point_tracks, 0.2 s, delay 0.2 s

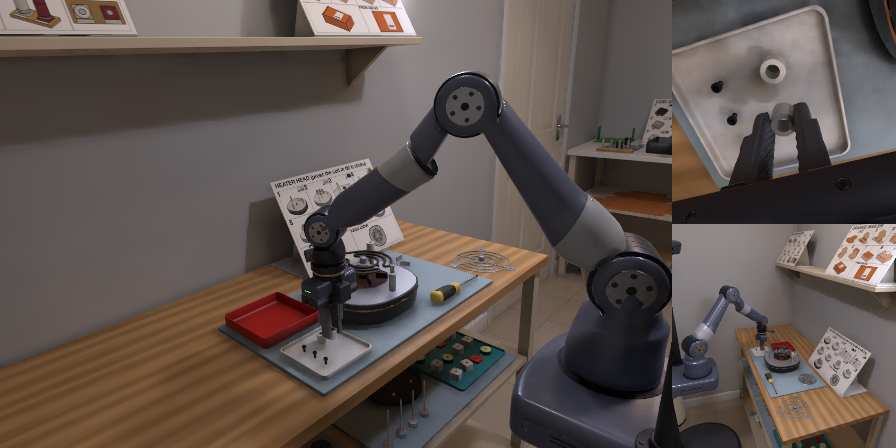R -9 216 984, 4 95 32, 70 -25 66, 19. Base. Camera 571, -5 -95 -31
0: (327.9, 274.7, 0.946)
1: (324.0, 331.9, 0.971)
2: (337.4, 324.3, 0.997)
base: (0.000, 0.000, 0.000)

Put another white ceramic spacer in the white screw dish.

0: (328.0, 276.9, 0.948)
1: (327.4, 332.1, 0.980)
2: (334.3, 328.2, 0.993)
